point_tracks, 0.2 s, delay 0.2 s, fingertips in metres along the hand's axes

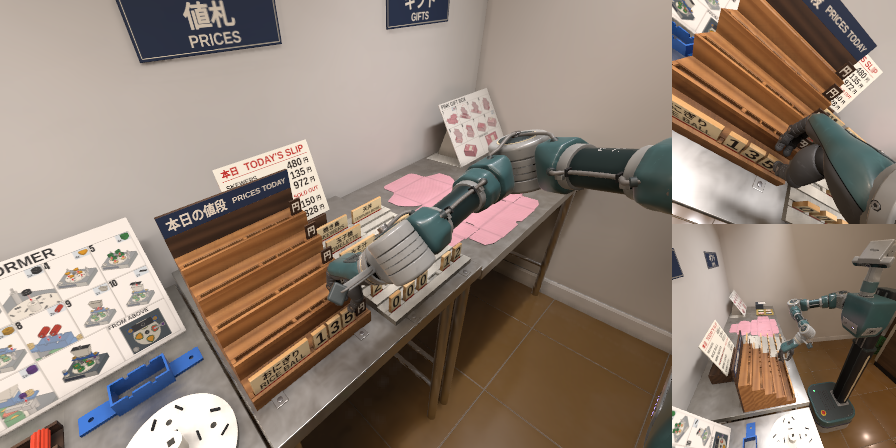R 20 154 606, 3 80 60, -63 -45 63, 14, tips 15 33 124, 24 62 126, 6 61 125, -10 40 63, -21 39 58. Base. Camera 519, -9 -84 -54
0: (344.1, 256.7, 0.533)
1: (350.8, 306.6, 0.595)
2: (339.7, 296.1, 0.617)
3 thumb: (0.015, 0.033, 0.124)
4 index: (0.024, 0.062, 0.126)
5 middle: (0.006, 0.061, 0.125)
6 ring: (-0.010, 0.040, 0.063)
7 little: (-0.021, 0.039, 0.058)
base: (0.000, 0.000, 0.000)

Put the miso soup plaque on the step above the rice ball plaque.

0: (352.6, 225.8, 0.542)
1: (359.3, 279.3, 0.602)
2: (345.3, 267.4, 0.628)
3 thumb: (0.015, 0.028, 0.124)
4 index: (0.024, 0.065, 0.125)
5 middle: (0.006, 0.065, 0.125)
6 ring: (-0.010, 0.040, 0.066)
7 little: (-0.021, 0.039, 0.060)
